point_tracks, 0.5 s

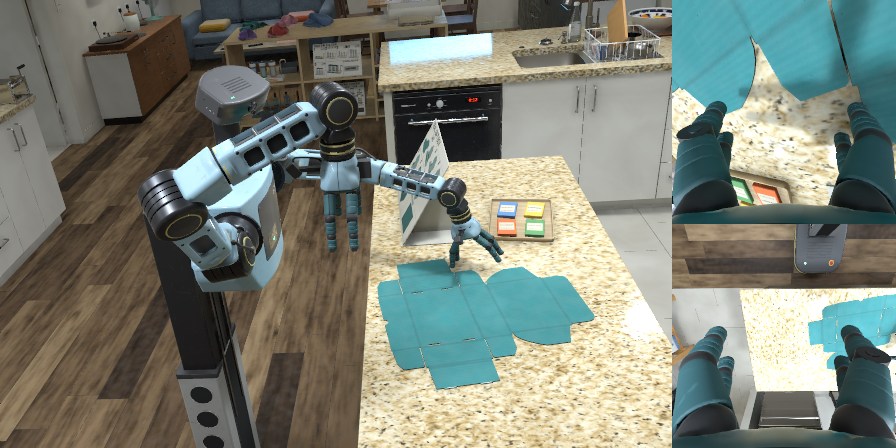R 17 3 1173, 10 88 47, 8 -47 88, 112, tips 19 -66 131, 19 66 131, -19 66 131, -19 -66 131. L 407 98 1919, 39 83 39, -85 16 51, 112, tips 19 71 129, 19 -66 131, -19 -66 131, -19 66 131. Base. Camera 1969, -10 -88 -46
0: (338.2, 161.9, 1.117)
1: (342.1, 243.0, 1.115)
2: (346.9, 207.6, 1.231)
3: (0.019, -0.066, 0.131)
4: (0.019, 0.066, 0.131)
5: (-0.019, 0.066, 0.131)
6: (-0.019, -0.066, 0.131)
10: (462.6, 222.2, 1.871)
11: (454.2, 259.6, 1.952)
12: (497.6, 253.7, 1.885)
13: (0.019, 0.071, 0.129)
14: (0.019, -0.066, 0.131)
15: (-0.019, -0.066, 0.131)
16: (-0.019, 0.066, 0.131)
base: (0.000, 0.000, 0.000)

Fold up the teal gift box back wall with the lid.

0: (336.4, 161.7, 1.116)
1: (340.5, 242.9, 1.114)
2: (345.5, 207.4, 1.229)
10: (455.2, 213.5, 1.879)
11: (431.7, 250.2, 1.942)
12: (477.4, 249.8, 1.927)
13: (0.018, 0.067, 0.131)
